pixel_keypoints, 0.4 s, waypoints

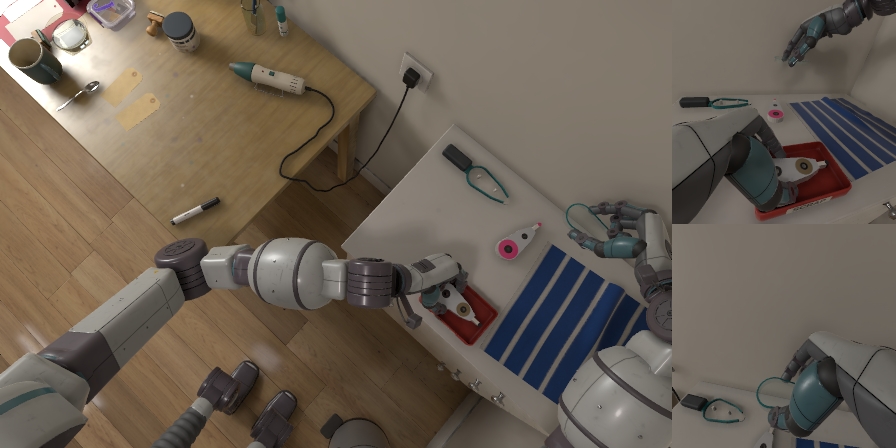R 500 -1 800, -42 -23 88, 69 -71 14, 28, tips 24 24 153, 24 90 155, 9 56 79. L 253 161 898, 44 57 69, -69 71 -14, 24, tips 22 -28 153, 22 -88 155, 9 -55 79. Base. Camera 1791, 0 -20 -98

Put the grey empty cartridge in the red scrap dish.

R817522500745507501756489498t503539488i504461486m500500500 L596568510607614510616600508t501489498i501512497m500500501 B500500500
